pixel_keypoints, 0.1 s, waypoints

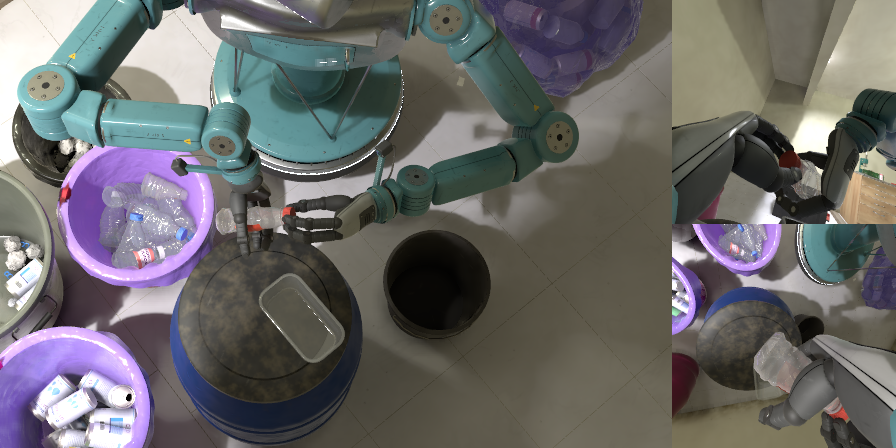R -135 33 1631, 8 99 15, 29 -17 94, 47, tips 15 8 125, 21 73 125, 4 66 126. L -71 -13 1607, -100 -3 9, 9 -59 80, 22, tips 16 -28 124, 24 -65 125, 6 -65 125. Camera 2366, 5 -32 -95

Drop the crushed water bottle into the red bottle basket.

R411422500412534502425523499t500500500i500501500m500490500 L529490501457479497455494504t501483495i499509497m500509497
